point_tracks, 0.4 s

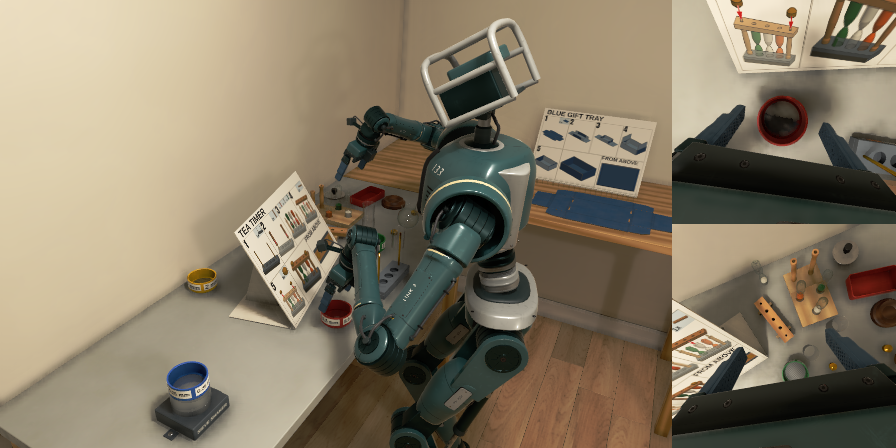R 46 -170 1738, -35 66 67, 62 -37 69, 110. L -1 188 1419, -31 74 60, 54 -38 75, 104. Base. Camera 898, 0 -89 -46
0: (364.2, 141.1, 1.658)
1: (336.9, 176.0, 1.693)
2: (361.6, 163.8, 1.783)
10: (349.6, 263.5, 1.346)
11: (347.2, 284.2, 1.465)
12: (321.2, 307.2, 1.373)
base: (0.000, 0.000, 0.000)

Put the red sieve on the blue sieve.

10: (349.9, 265.8, 1.349)
11: (347.7, 286.3, 1.468)
12: (321.5, 309.3, 1.376)
